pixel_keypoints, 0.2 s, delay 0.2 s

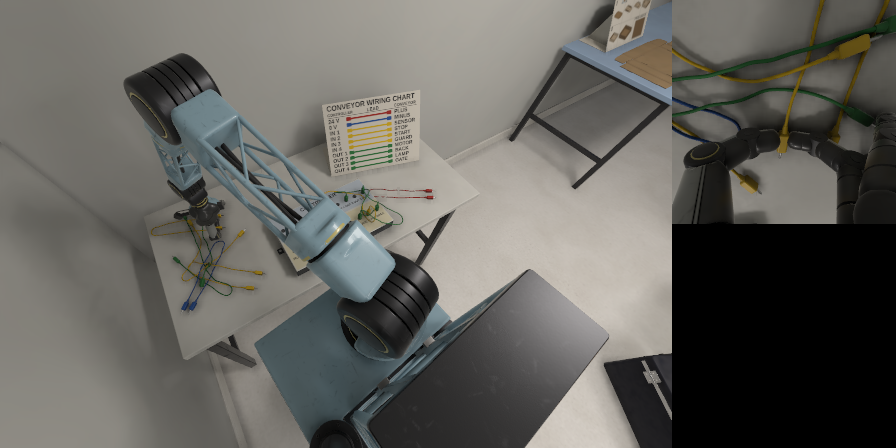R -468 20 1129, 0 53 85, -28 -81 51, 7, tips 0 -17 156, 30 119 162, 0 13 159, -30 119 162. Base. Head -37 58. Camera 970, 0 -53 -85

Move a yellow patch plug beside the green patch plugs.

R370479497382507501382503495t500512494i500491507m500480488r500491507 B500500500
